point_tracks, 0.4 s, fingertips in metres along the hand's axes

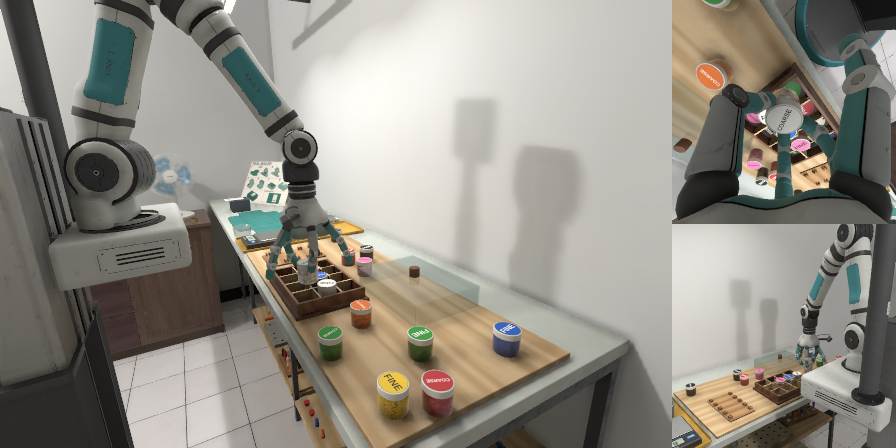R -65 87 725, 5 97 24, -38 -21 90, 41, tips 0 -29 146, 89 -29 145, 17 23 146, -16 22 147, -90 -29 145. Base. Camera 1264, -4 -97 -25
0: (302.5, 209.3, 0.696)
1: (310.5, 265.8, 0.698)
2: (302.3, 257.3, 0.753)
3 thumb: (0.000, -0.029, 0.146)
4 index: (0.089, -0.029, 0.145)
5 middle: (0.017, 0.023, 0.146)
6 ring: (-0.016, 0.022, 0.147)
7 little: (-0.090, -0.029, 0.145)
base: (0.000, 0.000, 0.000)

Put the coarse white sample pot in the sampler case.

0: (289.1, 203.7, 0.777)
1: (295.7, 253.3, 0.786)
2: (290.1, 248.0, 0.827)
3 thumb: (0.000, -0.018, 0.142)
5 middle: (0.012, 0.016, 0.143)
6 ring: (-0.011, 0.014, 0.143)
